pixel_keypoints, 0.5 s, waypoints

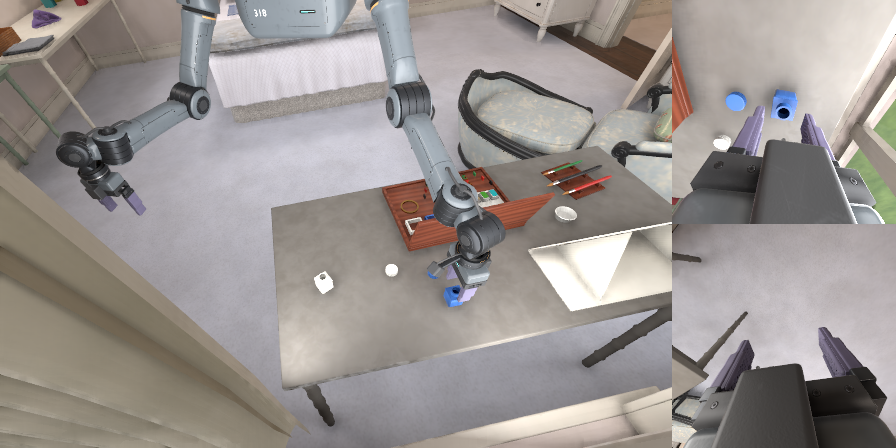R -625 -49 938, 9 65 75, -97 -12 22, 94. L 302 152 778, 9 65 76, 18 74 -65, 54. Base. Camera 789, -9 -65 -75

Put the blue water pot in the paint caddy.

R264428500 L628562541623620537611583535 B500500500
